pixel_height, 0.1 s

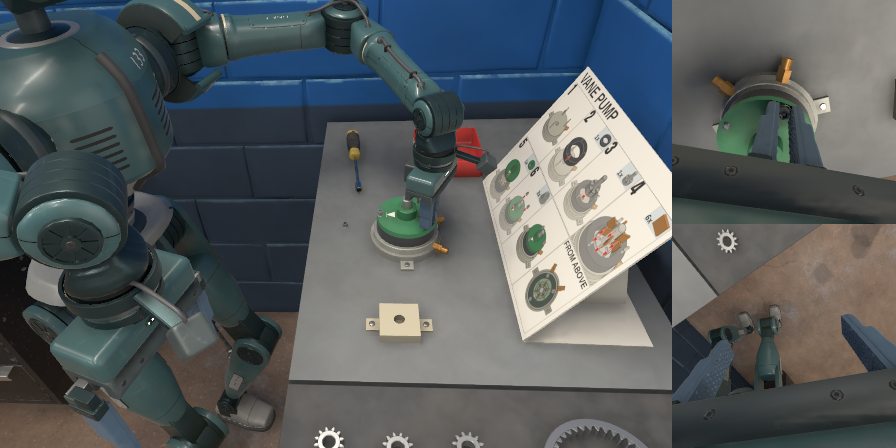R -180 391 235, 0 100 0, -37 0 -93, 110. L 136 558 643, 0 100 -1, -53 -1 -85, 12. Base. Camera 636, -4 66 75, 100 6 0

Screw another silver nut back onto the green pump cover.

R168379245 L427218078500500500513 B500500500
